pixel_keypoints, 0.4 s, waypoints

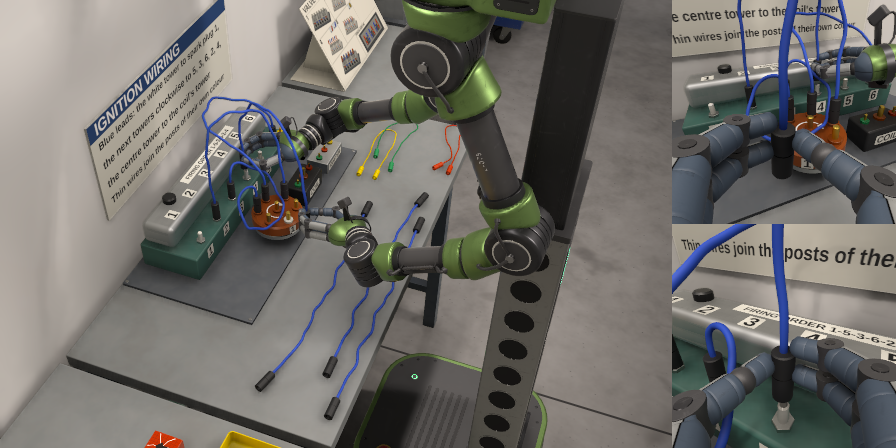R -218 -169 2053, -98 20 5, -12 -75 65, 10, tips 0 -15 144, 12 13 145, -12 12 146. L -59 -20 1858, -75 -31 59, 66 -40 63, 10, tips 0 14 144, 12 -14 146, -12 -14 145. Base. Camera 1420, 0 -73 -68

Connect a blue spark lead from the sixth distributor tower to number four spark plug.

R459385503412403505411395501t500518493i500484493m500482491 L513511500475482498470488502t500484493i500517492m500515493 B500500500
